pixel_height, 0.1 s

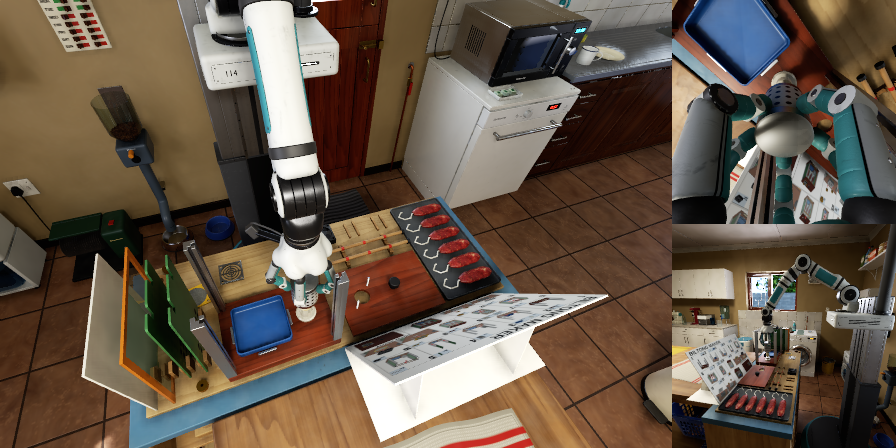R -42 573 331, -1 100 0, 96 1 26, 51, tips 0 -33 146, 31 -10 145, 20 27 146, -20 27 146, -31 -10 146. Base. Camera 757, 3 76 65, 100 -4 0

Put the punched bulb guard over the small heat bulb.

R303285169500500500485t500509497i488504495m492490495r508490495l512505495 B500500500
